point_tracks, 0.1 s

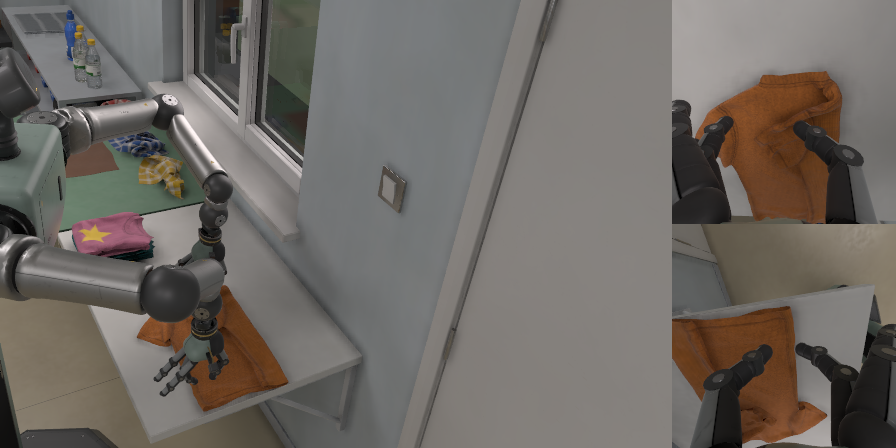R -317 365 1566, -12 82 55, -88 17 -44, 26, tips 0 -23 145, 23 101 130, 0 21 147, -23 103 129. L -375 166 1865, -21 83 52, 93 0 38, 70, tips 0 20 145, 23 -99 131, 0 -67 147, -23 -100 132. Base. Camera 2049, 12 -82 -55
0: (203.2, 339.2, 1.499)
1: (211.9, 372.9, 1.576)
2: (193.2, 378.1, 1.555)
3: (0.000, -0.023, 0.145)
4: (0.023, 0.101, 0.130)
5: (0.000, 0.021, 0.147)
6: (-0.023, 0.103, 0.129)
10: (208.0, 247.1, 1.802)
11: (219.0, 280.4, 1.881)
12: (187.6, 281.6, 1.848)
13: (0.000, 0.020, 0.145)
14: (0.023, -0.099, 0.131)
15: (0.000, -0.067, 0.147)
16: (-0.023, -0.100, 0.132)
base: (0.000, 0.000, 0.000)

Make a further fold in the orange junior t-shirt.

0: (203.1, 339.3, 1.499)
1: (211.9, 372.9, 1.576)
2: (193.1, 378.1, 1.555)
3: (0.000, -0.023, 0.146)
4: (0.023, 0.103, 0.129)
10: (200.5, 244.8, 1.777)
11: (212.1, 277.5, 1.859)
12: (182.8, 281.3, 1.823)
13: (0.000, 0.023, 0.144)
14: (0.023, -0.102, 0.129)
15: (0.000, -0.057, 0.147)
16: (-0.023, -0.103, 0.129)
base: (0.000, 0.000, -0.001)
